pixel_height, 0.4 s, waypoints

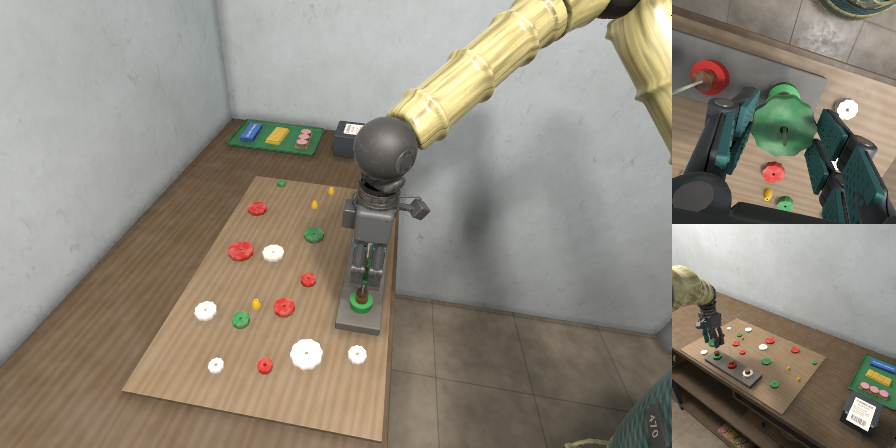R 78 469 454, 0 100 0, -16 0 -99, 54. Camera 607, 3 64 77, 100 -5 0

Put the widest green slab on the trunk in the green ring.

R364283091500500500490
